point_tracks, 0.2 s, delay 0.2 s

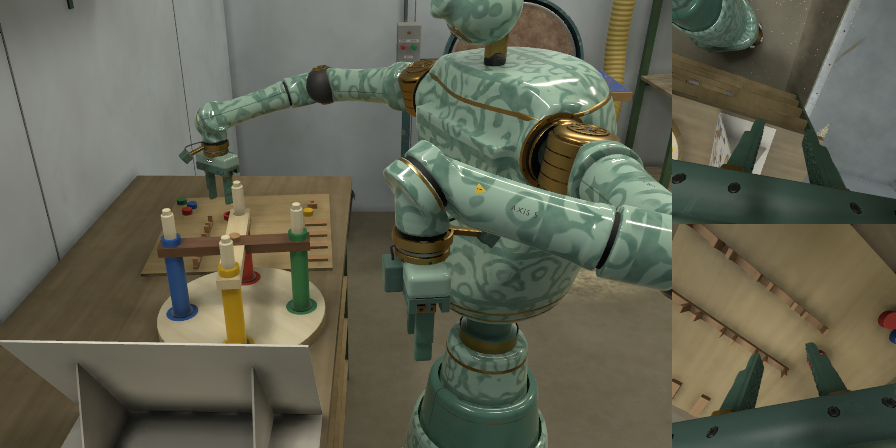R -301 -72 1621, 2 90 44, -80 -25 55, 49. L 104 141 772, 3 90 44, 5 44 -90, 44. Base. Camera 769, -2 -89 -45
0: (215.2, 152.3, 1.568)
1: (229.2, 198.8, 1.602)
2: (210.8, 192.7, 1.640)
10: (420.9, 251.9, 0.719)
11: (422.5, 352.3, 0.744)
12: (413.9, 321.2, 0.801)
base: (0.000, 0.000, 0.000)

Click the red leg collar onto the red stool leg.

0: (223.2, 154.7, 1.655)
1: (235.3, 199.2, 1.686)
2: (220.0, 192.4, 1.730)
10: (420.7, 252.2, 0.719)
11: (422.4, 352.7, 0.743)
12: (413.8, 321.4, 0.801)
